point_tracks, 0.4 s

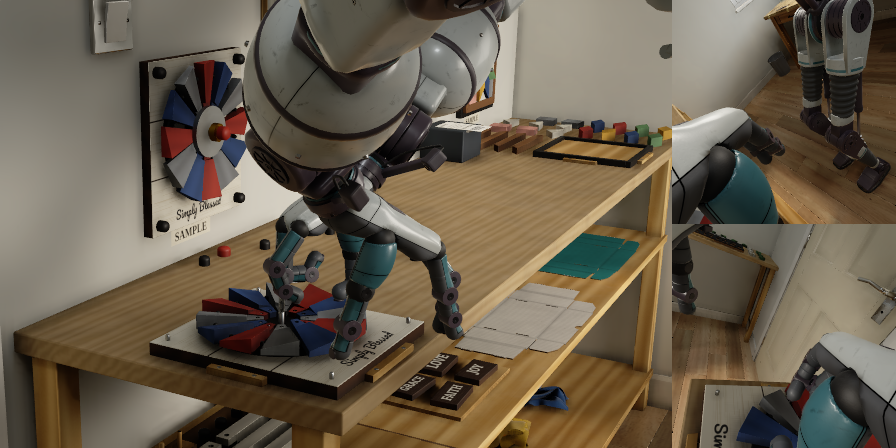R -26 97 1354, -5 100 8, -85 0 -53, 27, tips 24 25 133, 25 89 135, 9 54 92. L 66 118 1187, -3 96 27, -84 12 -53, 119, tips 21 14 152, 33 -129 154, 9 -130 154. Base. Camera 531, 2 -96 -27
0: (319.0, 205.0, 1.344)
1: (330.4, 300.5, 1.366)
2: (298.3, 302.0, 1.342)
3: (0.024, 0.025, 0.133)
4: (0.025, 0.089, 0.135)
5: (0.009, 0.054, 0.092)
10: (400.2, 225.4, 1.155)
11: (342.3, 343.1, 1.150)
12: (445.4, 320.5, 1.224)
13: (0.021, 0.014, 0.152)
14: (0.033, -0.129, 0.154)
15: (0.009, -0.130, 0.154)
base: (0.000, 0.000, 0.000)

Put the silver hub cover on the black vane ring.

0: (318.0, 176.4, 1.310)
1: (330.6, 269.3, 1.352)
2: (299.9, 274.0, 1.330)
3: (0.024, 0.027, 0.133)
5: (0.009, 0.054, 0.093)
10: (399.9, 226.8, 1.153)
11: (342.0, 344.7, 1.148)
12: (445.2, 321.9, 1.222)
